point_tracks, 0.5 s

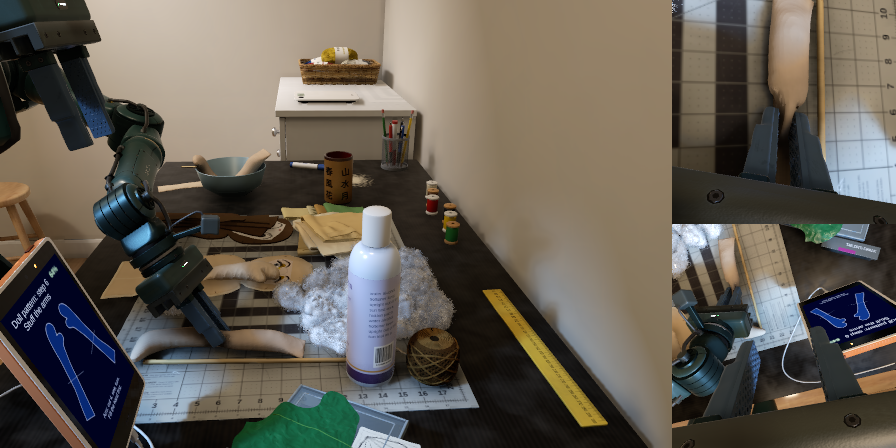R -235 -90 485, 25 89 37, 2 38 -92, 42. L -166 153 718, 55 81 19, -15 31 -94, 11. Camera 450, 1 -92 -39
0: (27.4, -5.4, 0.440)
1: (101.1, 122.0, 0.514)
2: (72.9, 135.8, 0.457)
10: (164.6, 263.9, 0.695)
11: (212.8, 337.9, 0.703)
12: (220.7, 326.7, 0.732)

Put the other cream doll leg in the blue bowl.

0: (27.3, -5.5, 0.440)
1: (101.0, 121.9, 0.514)
2: (72.9, 135.7, 0.457)
10: (158.9, 195.2, 0.679)
11: (208.6, 271.6, 0.687)
12: (216.4, 263.3, 0.714)
